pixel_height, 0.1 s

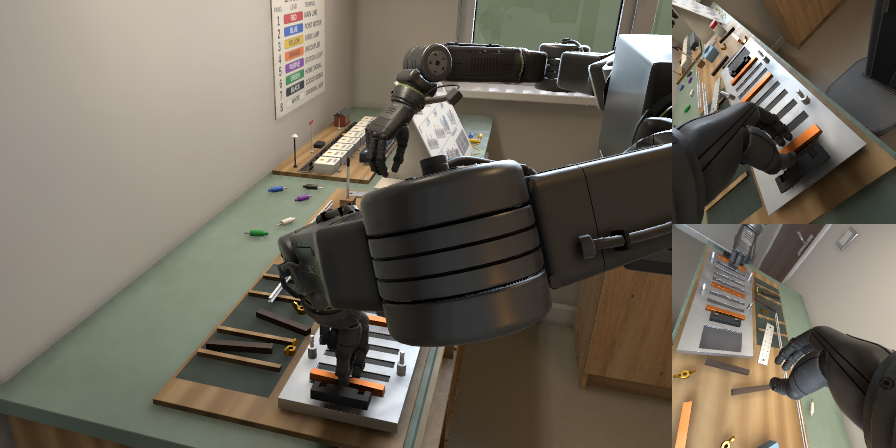R 97 341 1016, 0 100 0, -79 0 -61, 17, tips 12 24 104, 20 54 105, 5 54 105, -8 34 55, -18 33 50. L 16 472 593, -6 97 -22, -32 -23 -92, 16, tips 12 -27 104, 19 -55 105, 5 -55 105, -8 -36 47, -18 -35 43. Base. Camera 514, 0 41 91, 100 0 0

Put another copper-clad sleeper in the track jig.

R390172163500511500503t500499500i500501500m500502500r500500500l500500499 L345361064501498500505t500505501i500498500m500500500r500500500l500500500 B500500500
